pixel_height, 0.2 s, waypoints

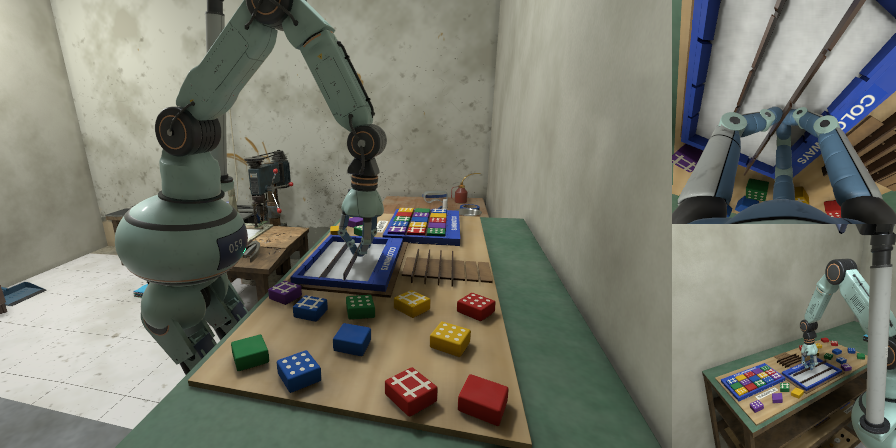R 41 321 836, -9 100 2, 95 9 -29, 0, tips 0 -10 145, 3 3 144, -7 3 144. Base. Camera 366, -1 29 96, 100 5 0

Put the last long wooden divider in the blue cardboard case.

R359247049497502498525t500522485i474484476m526485477 B500500500
